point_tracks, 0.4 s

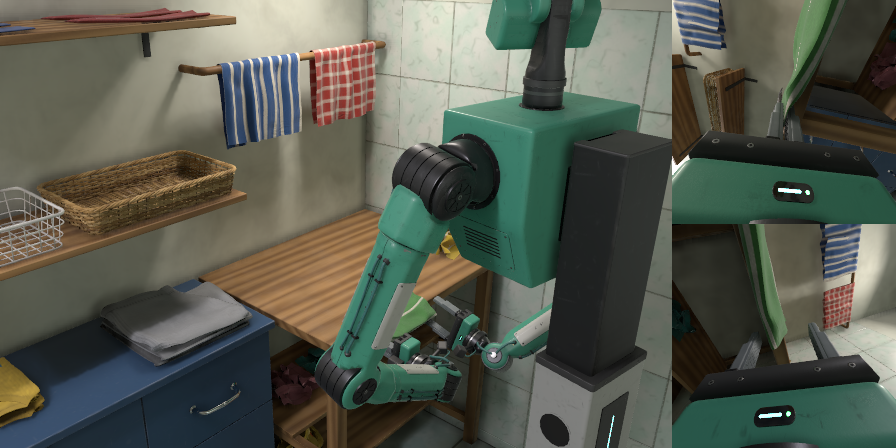R 271 241 1783, -70 -50 51, 20 -82 -53, 70. L 96 292 1625, -73 -35 59, -7 89 45, 4. Base. Camera 894, 0 -92 -38
0: (468.8, 336.5, 1.722)
1: (429.0, 323.0, 1.807)
2: (438.3, 298.3, 1.759)
10: (411.7, 362.9, 1.554)
11: (373.0, 343.7, 1.630)
12: (373.9, 336.0, 1.619)
base: (0.000, 0.000, 0.000)

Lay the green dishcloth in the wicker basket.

0: (464.1, 331.7, 1.728)
1: (424.8, 318.4, 1.813)
2: (433.5, 294.3, 1.767)
10: (411.7, 362.9, 1.554)
11: (373.0, 343.6, 1.630)
12: (373.9, 336.1, 1.619)
